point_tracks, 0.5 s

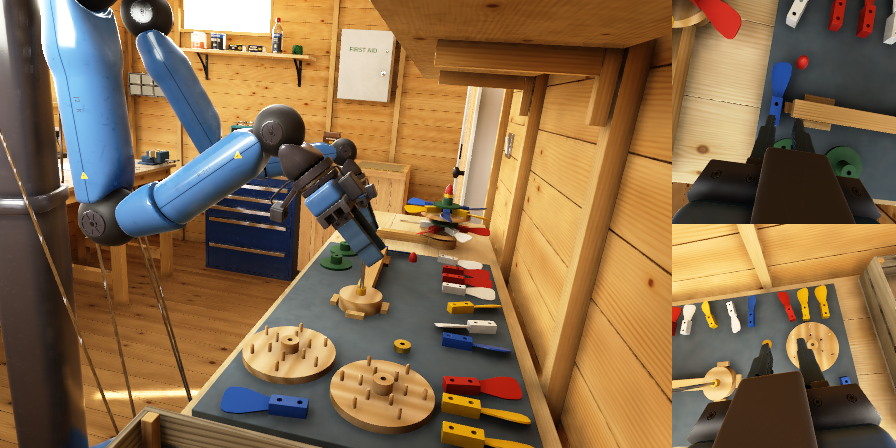R 55 40 666, 62 78 10, -16 26 -95, 36. L 100 9 1244, 36 92 15, -23 24 -94, 26. Base. Camera 432, 8 -96 -27
0: (322.3, 186.4, 0.654)
1: (373.3, 244.0, 0.693)
2: (370.2, 255.8, 0.640)
10: (355.6, 186.4, 1.226)
11: (369.6, 228.5, 1.222)
12: (372.1, 224.4, 1.265)
base: (0.000, 0.000, 0.000)

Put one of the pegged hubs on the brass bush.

0: (322.1, 186.3, 0.654)
1: (373.2, 243.9, 0.693)
2: (370.0, 255.7, 0.639)
10: (357.3, 190.2, 1.242)
11: (370.9, 231.8, 1.240)
12: (373.2, 227.5, 1.283)
